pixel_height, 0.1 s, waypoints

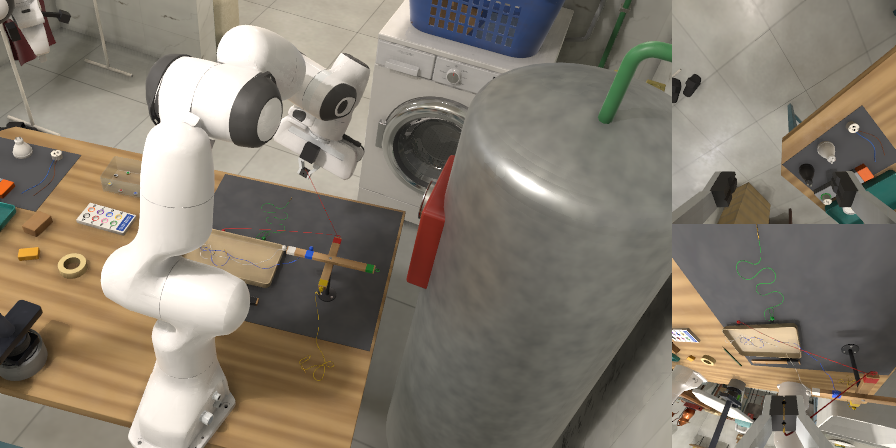R 1 1009 1143, -34 90 -27, 88 20 -43, 1. L -735 991 1563, 4 100 5, 55 2 -83, 80. Camera 1218, 5 72 70, 100 -7 0

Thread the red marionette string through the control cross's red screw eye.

R296153235508490504499 L035047227500502500500
